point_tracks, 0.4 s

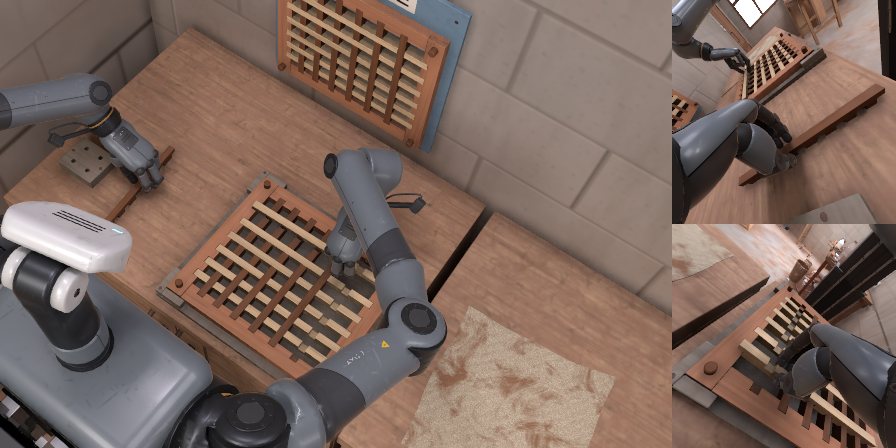R 30 74 1504, -1 42 91, -53 77 -36, 7, tips 17 35 123, 25 60 124, 6 59 124, -14 43 56. L -396 -85 1587, -1 51 86, -86 -44 25, 18, tips 17 -29 124, 25 -64 125, 6 -64 125, -13 -40 66. Base. Camera 2264, 7 -48 -87
0: (352.6, 236.4, 1.395)
1: (354.6, 256.3, 1.509)
2: (347.1, 267.5, 1.499)
3: (0.017, 0.035, 0.123)
4: (0.025, 0.060, 0.124)
5: (0.006, 0.059, 0.124)
6: (-0.014, 0.043, 0.056)
10: (126.0, 145.5, 1.484)
11: (131.3, 176.8, 1.592)
12: (146.3, 184.8, 1.583)
13: (0.017, -0.029, 0.124)
14: (0.025, -0.064, 0.125)
15: (0.006, -0.064, 0.125)
16: (-0.013, -0.040, 0.066)
base: (0.000, 0.000, 0.000)

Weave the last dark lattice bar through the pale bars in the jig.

0: (352.2, 239.7, 1.399)
1: (352.1, 260.5, 1.511)
2: (346.6, 268.6, 1.504)
3: (0.022, 0.069, 0.106)
4: (0.023, 0.040, 0.115)
5: (0.006, 0.040, 0.113)
6: (-0.013, 0.043, 0.056)
10: (126.1, 145.5, 1.485)
11: (131.4, 176.7, 1.593)
12: (146.4, 184.7, 1.583)
13: (0.017, -0.030, 0.124)
